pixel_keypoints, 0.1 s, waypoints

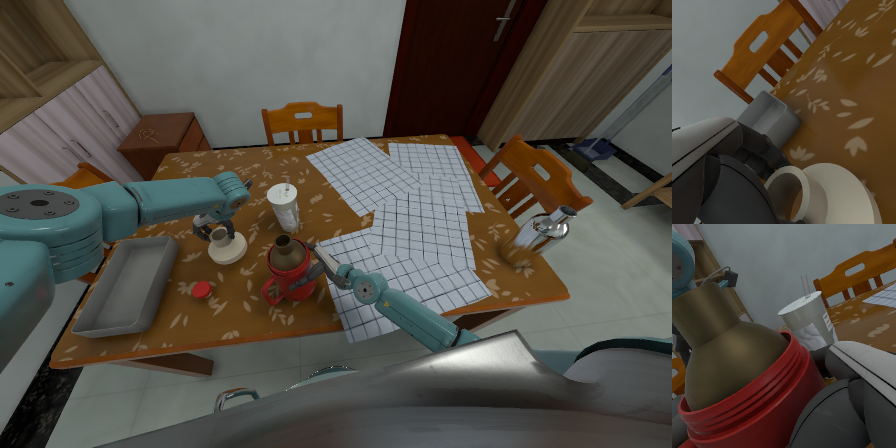R -118 118 615, -94 30 19, -13 -78 61, 96, tips 16 -10 123, 21 109 121, 4 109 125. L -345 34 672, 0 63 78, 100 2 -2, 46, tips 15 -17 124, 23 -77 125, 4 -78 126. Base. Head -13 52. Camera 679, 0 -61 -79

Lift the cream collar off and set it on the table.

R497545501457590505456538497t499534501i499463505m500471501 L374487571398524562382523563t506450478i497534489m501520494 B500500500 E502499
